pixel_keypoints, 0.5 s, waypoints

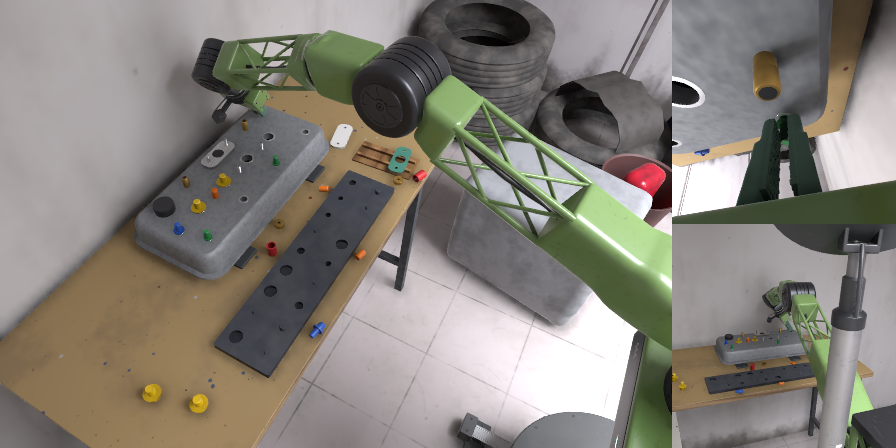R -191 -287 1317, 25 19 95, -87 -39 31, 10. Camera 933, 0 -63 -77

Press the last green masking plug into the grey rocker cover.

R406311513429343513422339510
